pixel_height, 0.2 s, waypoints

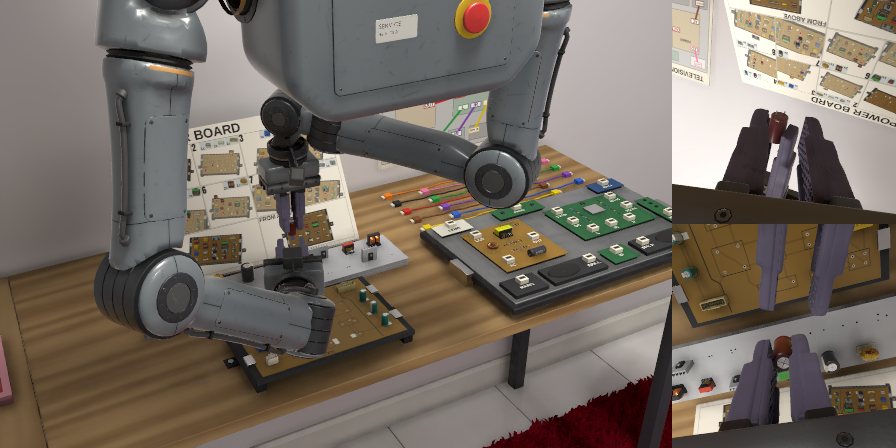R -93 663 1204, -1 100 2, -92 0 -38, 14. L -92 690 1160, -9 3 100, -100 1 -9, 25. Base. Camera 840, -1 49 87, 100 2 0

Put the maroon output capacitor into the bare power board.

R313250138500479500486 L248264133464458455500 B499500500
